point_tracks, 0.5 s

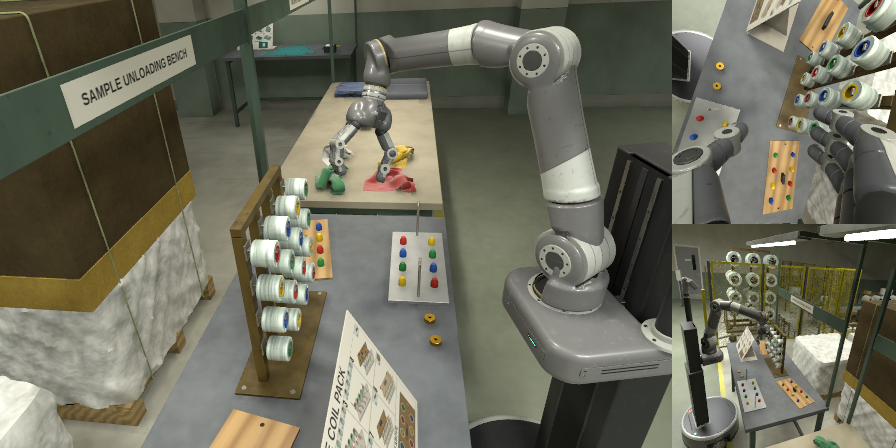R 57 -137 1187, -20 97 15, -96 -16 -23, 84, tips 0 -61 176, 30 47 178, 0 47 178, -30 47 178. Base. Camera 902, -5 -87 -50
0: (367.7, 120.8, 1.170)
1: (377.1, 172.5, 1.199)
2: (337.8, 164.6, 1.175)
3: (0.000, -0.061, 0.176)
4: (0.030, 0.047, 0.178)
5: (0.000, 0.047, 0.178)
6: (-0.030, 0.047, 0.178)
base: (0.000, 0.000, 0.000)

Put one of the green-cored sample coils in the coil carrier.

0: (373.8, 131.5, 1.220)
1: (370.5, 180.3, 1.207)
2: (341.9, 169.3, 1.247)
3: (0.000, -0.049, 0.176)
4: (0.030, 0.044, 0.178)
5: (0.000, 0.044, 0.178)
6: (-0.030, 0.044, 0.178)
